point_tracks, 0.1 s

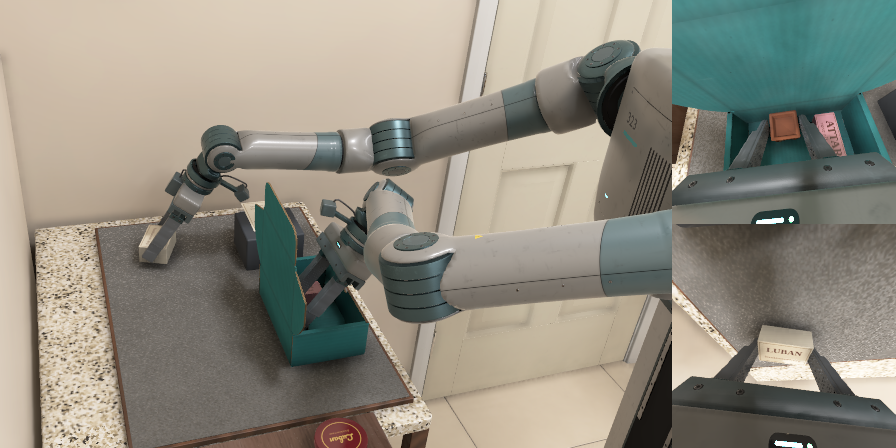R -364 36 1527, -58 68 44, -5 52 -85, 84. L -74 159 1348, -63 74 22, -33 -52 79, 56. Base. Camera 901, 8 -85 -52
0: (184.3, 199.4, 1.474)
1: (161.3, 227.3, 1.572)
2: (148.5, 255.0, 1.483)
10: (336.0, 262.8, 1.321)
11: (287.5, 299.2, 1.378)
12: (299.9, 325.4, 1.318)
base: (0.000, 0.000, 0.000)

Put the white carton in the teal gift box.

0: (198.8, 176.7, 1.462)
1: (174.5, 206.4, 1.558)
2: (162.6, 232.5, 1.471)
10: (339.3, 241.1, 1.294)
11: (292.5, 280.1, 1.355)
12: (302.5, 304.9, 1.292)
